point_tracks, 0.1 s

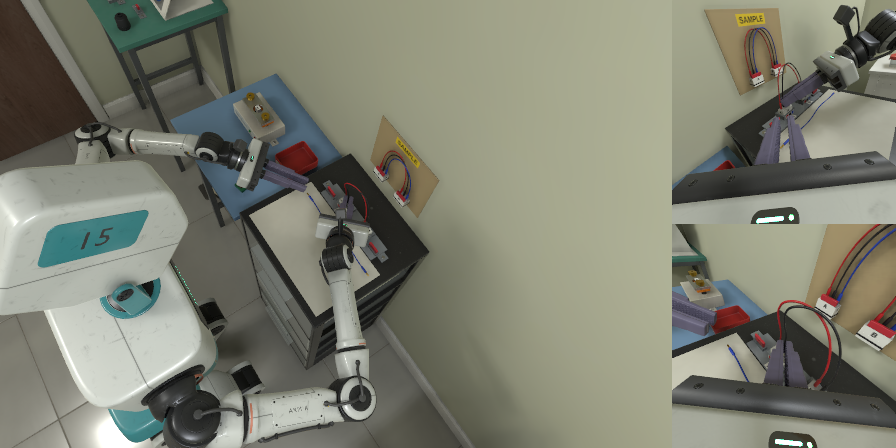R 33 -62 1225, 12 -56 82, 98 20 0, 4. L -92 -110 1202, 89 34 31, -18 88 -43, 14. Base. Camera 1128, 8 -42 -90
0: (342.3, 224.6, 1.126)
1: (342.6, 199.8, 1.225)
2: (351.0, 201.5, 1.225)
10: (260.0, 166.5, 1.166)
11: (300.0, 188.2, 1.195)
12: (302.7, 177.8, 1.210)
base: (0.000, 0.000, 0.000)

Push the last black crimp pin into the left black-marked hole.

0: (342.3, 224.7, 1.126)
1: (339.9, 199.2, 1.225)
2: (353.6, 202.0, 1.225)
